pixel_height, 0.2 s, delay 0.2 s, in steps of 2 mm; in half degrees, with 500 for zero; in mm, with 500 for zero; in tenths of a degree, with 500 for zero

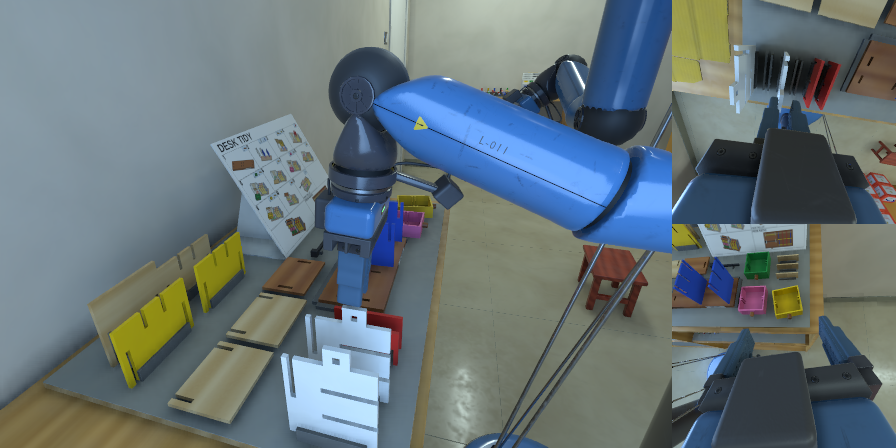R 385 207 990, -76 64 10, 13 -1 99, 94. L 11 257 376, -8 100 3, 31 0 95, 18. Base. Camera 1267, -1 42 91, 100 4 0

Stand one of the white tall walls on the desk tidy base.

R485132530 L351293502500500500500 B500500500
